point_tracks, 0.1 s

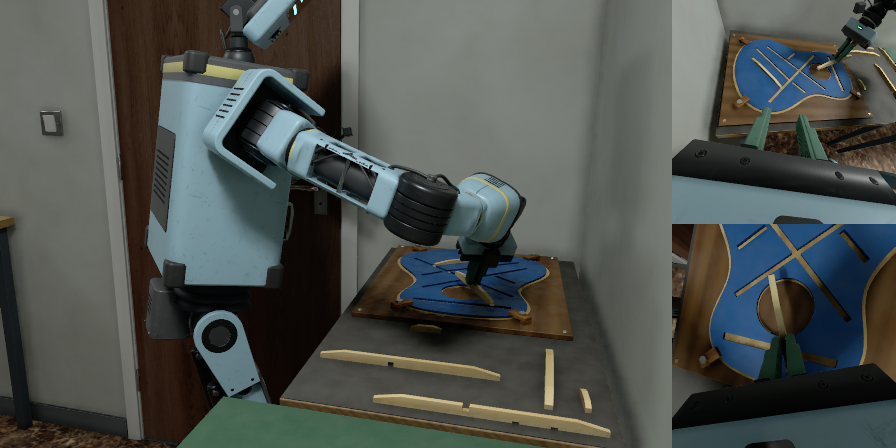R 301 119 1336, -12 75 65, 99 3 15, 8. L 74 -102 1666, 69 67 -27, -52 21 -83, 36. Base. Camera 1360, 0 -97 -24
0: (488.4, 237.0, 1.258)
1: (466.6, 277.3, 1.333)
2: (478.7, 277.5, 1.338)
10: (331.8, 157.5, 1.699)
11: (357.1, 187.2, 1.643)
12: (367.1, 184.0, 1.690)
base: (0.000, 0.000, 0.000)

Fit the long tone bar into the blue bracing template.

0: (486.3, 233.6, 1.285)
1: (470.1, 272.7, 1.364)
2: (479.0, 273.4, 1.364)
10: (331.8, 157.6, 1.699)
11: (357.2, 187.3, 1.643)
12: (367.2, 184.0, 1.690)
